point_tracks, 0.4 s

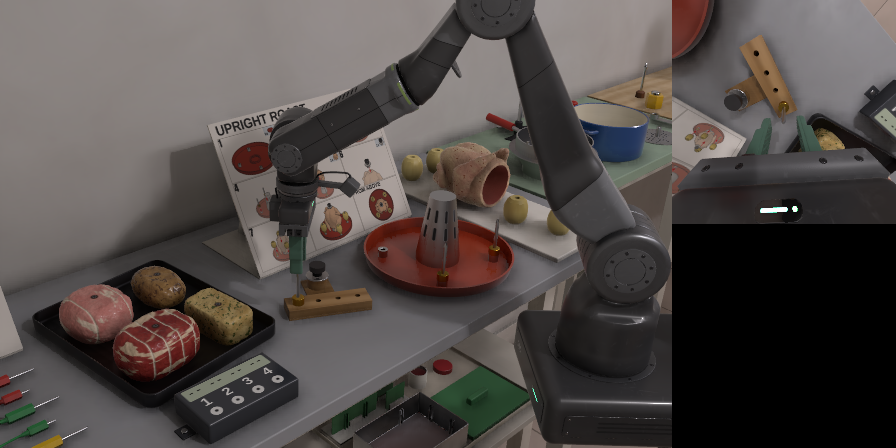R -64 61 1343, -2 89 45, -9 45 -89, 36. Camera 763, 2 -89 -45
0: (296.8, 194.3, 1.289)
1: (299.3, 251.0, 1.368)
2: (294.9, 267.0, 1.318)

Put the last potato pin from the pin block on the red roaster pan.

0: (297.0, 224.9, 1.315)
1: (294.5, 279.2, 1.393)
2: (299.5, 295.6, 1.344)
